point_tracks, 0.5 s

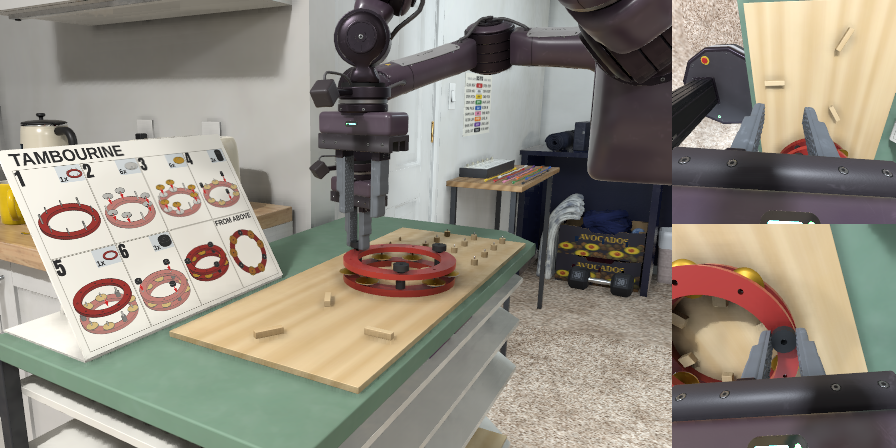R 42 33 1082, 0 98 22, -63 -17 76, 24. L 34 -24 747, 0 98 22, -78 -14 61, 40. Base. Camera 334, 0 -98 -22
0: (357.4, 177.7, 1.055)
1: (364.8, 242.5, 1.065)
2: (349.5, 238.0, 1.099)
10: (361.8, 111.4, 0.721)
11: (342.9, 201.8, 0.765)
12: (379.8, 207.1, 0.729)
base: (0.000, 0.000, 0.000)

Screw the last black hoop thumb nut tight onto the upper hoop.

0: (357.0, 178.7, 1.056)
1: (353.9, 243.4, 1.066)
2: (359.4, 239.1, 1.098)
10: (361.5, 111.8, 0.721)
11: (342.6, 202.2, 0.765)
12: (379.5, 207.5, 0.729)
base: (0.000, 0.000, 0.001)
